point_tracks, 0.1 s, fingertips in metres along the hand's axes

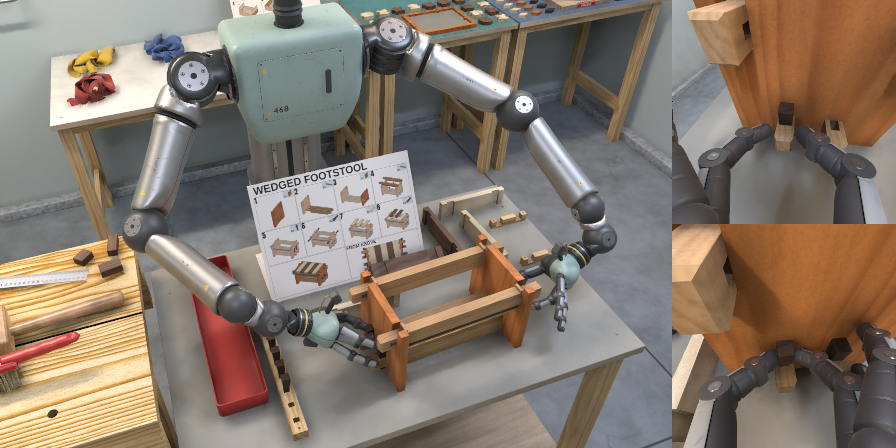R 66 240 1370, 87 19 45, 29 53 -79, 11, tips 0 -14 144, 23 78 145, 0 15 146, -23 78 145. L 440 174 1428, -79 60 -9, -47 -50 73, 23, tips 0 21 145, 23 -102 129, 0 -20 146, -23 -102 129. Base. Camera 1995, -3 -76 -65
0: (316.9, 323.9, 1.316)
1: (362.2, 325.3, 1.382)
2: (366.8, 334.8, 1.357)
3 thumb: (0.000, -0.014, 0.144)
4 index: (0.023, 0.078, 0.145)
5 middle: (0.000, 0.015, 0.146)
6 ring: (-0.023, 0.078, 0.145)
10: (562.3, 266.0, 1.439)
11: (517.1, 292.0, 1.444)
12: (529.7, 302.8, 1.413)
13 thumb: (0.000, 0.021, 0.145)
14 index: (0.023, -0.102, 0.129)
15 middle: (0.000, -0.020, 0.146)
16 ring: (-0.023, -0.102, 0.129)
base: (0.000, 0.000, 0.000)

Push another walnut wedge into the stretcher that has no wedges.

0: (316.6, 324.1, 1.317)
1: (361.9, 325.5, 1.383)
2: (366.6, 335.1, 1.358)
3 thumb: (0.000, -0.014, 0.143)
5 middle: (0.000, 0.016, 0.146)
10: (562.4, 265.9, 1.439)
11: (517.2, 292.0, 1.444)
12: (529.8, 302.7, 1.413)
13 thumb: (0.000, 0.020, 0.144)
